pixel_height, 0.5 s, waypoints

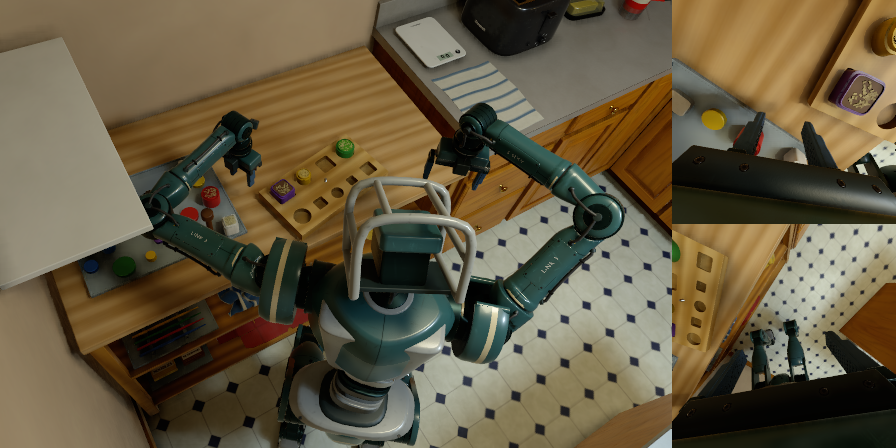R 376 1007 758, 1 100 1, 99 0 -17, 110. L -146 1209 880, 1 100 1, 81 0 -58, 51. Base. Camera 1299, 8 85 52, 100 -10 0

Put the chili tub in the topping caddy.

R449179291500500500500 L241175089500500500500 B534478593
